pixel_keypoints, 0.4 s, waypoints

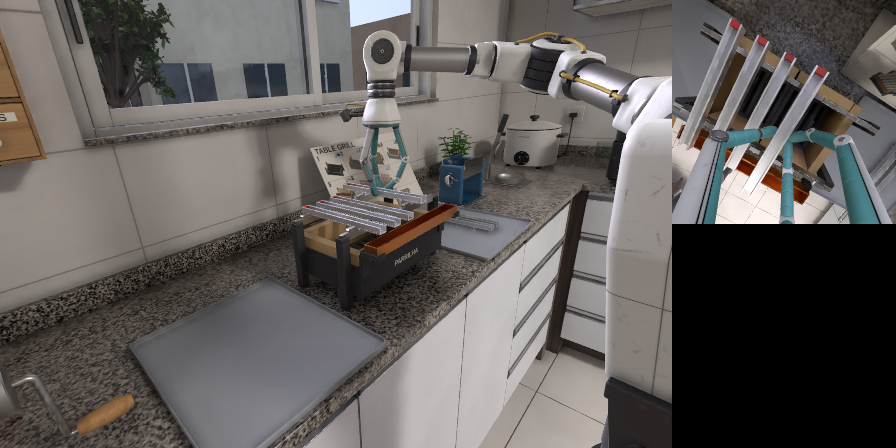R 105 -80 818, 3 95 32, 71 -24 66, 14, tips 0 -18 199, 5 10 196, -5 10 196. Base. Camera 421, -7 -93 -35

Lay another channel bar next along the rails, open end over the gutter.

R544380505540459511546456500t500518494i491489495m509489495 B500500500
